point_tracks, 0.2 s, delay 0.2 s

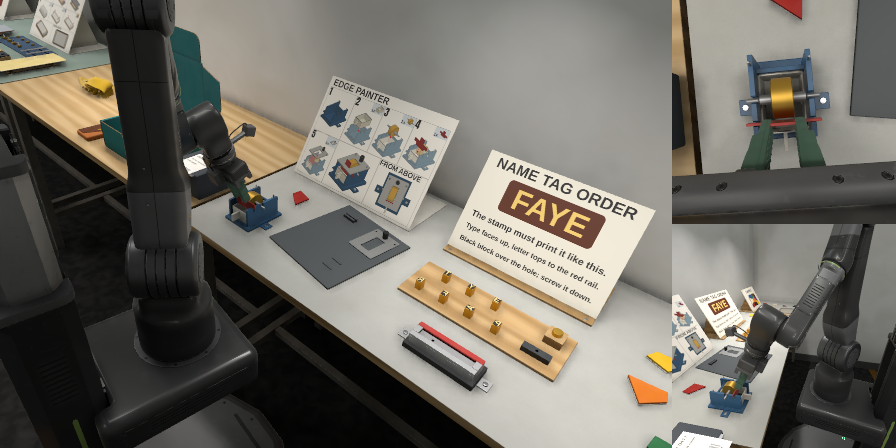R -232 -72 1190, 19 62 76, 74 42 -52, 23. Camera 714, 7 -82 -57
0: (222.1, 158.4, 1.098)
1: (234.4, 190.3, 1.201)
2: (245.6, 197.1, 1.179)

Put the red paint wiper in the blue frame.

0: (222.5, 162.8, 1.104)
1: (237.6, 196.0, 1.201)
2: (242.8, 199.2, 1.190)
